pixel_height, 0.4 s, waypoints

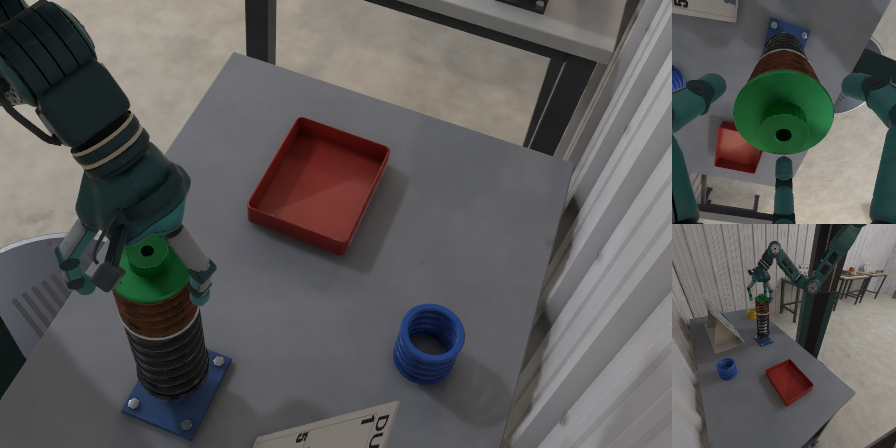R -135 671 410, 0 100 0, -83 0 56, 108, tips 0 -62 152, 54 31 152, -54 31 153. Base. Camera 986, 6 82 57, 100 -7 0

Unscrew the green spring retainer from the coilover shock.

R148260312500500500487t500509500i493496500m507496500 B500500500
